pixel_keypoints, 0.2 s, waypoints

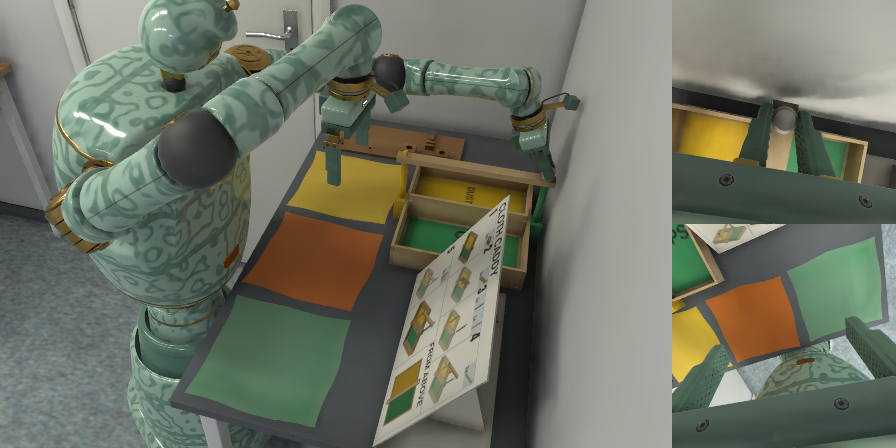R 21 -110 988, 0 75 66, -39 61 -69, 110. L 455 -115 1292, 46 75 48, -28 64 -72, 22. Base. Camera 971, 0 -75 -66

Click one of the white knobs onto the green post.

R512301500526368500496432500 L693348499710431493710405505 B500500500
